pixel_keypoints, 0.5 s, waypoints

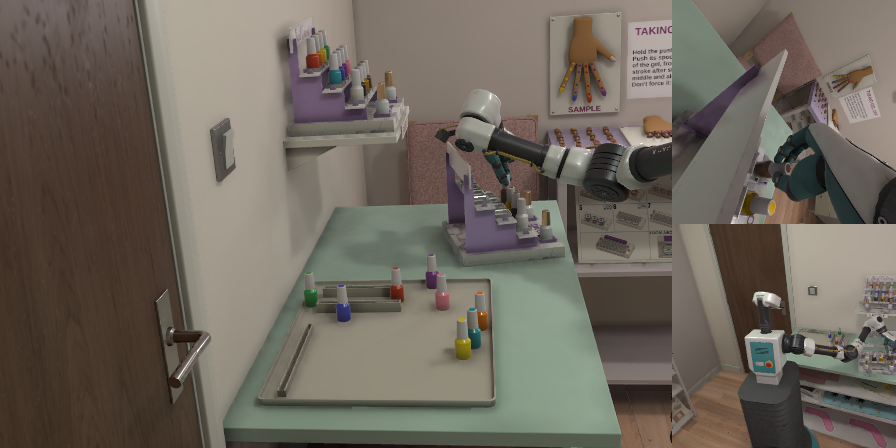R 396 -107 2003, 40 88 25, 15 -33 93, 10, tips 15 34 124, 24 58 125, 6 60 125, -10 43 56, -22 42 51. Base. Camera 691, -8 -95 -31

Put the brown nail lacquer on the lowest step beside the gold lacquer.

R648364497666434502665431498t501513496i498492497m500494497r500500500l500500500 B500500500
